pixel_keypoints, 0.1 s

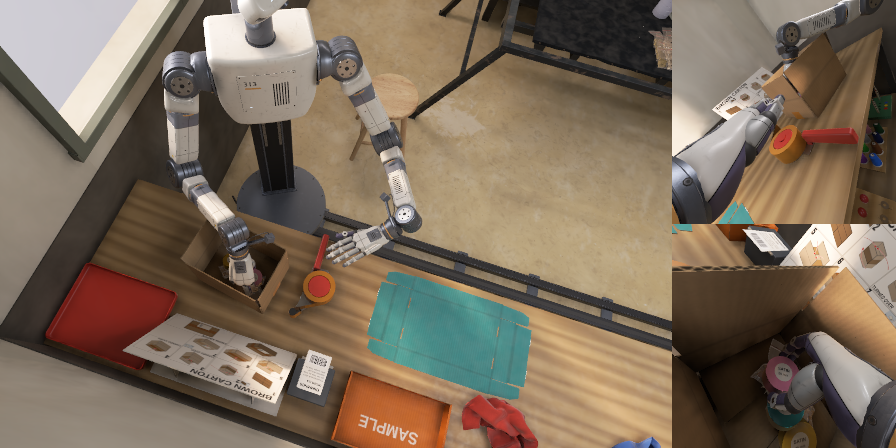R -274 176 1402, 2 27 96, 6 96 -27, 56, tips 15 11 124, 24 82 125, 6 83 125, -10 43 56, -22 42 51. L 49 86 1400, -44 50 75, 80 -17 58, 30, tips 56 -104 74, 27 -144 97, 5 -153 102, -18 -145 97, -40 -123 85. Base. Camera 2241, 6 -38 -92

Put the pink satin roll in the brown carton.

R409569503417559504417597503t500496500i500504500m500504500r500498503l500498502 L532512500520535502507540498t500500500i500501501m500499500r500500500l500501501 B500500500
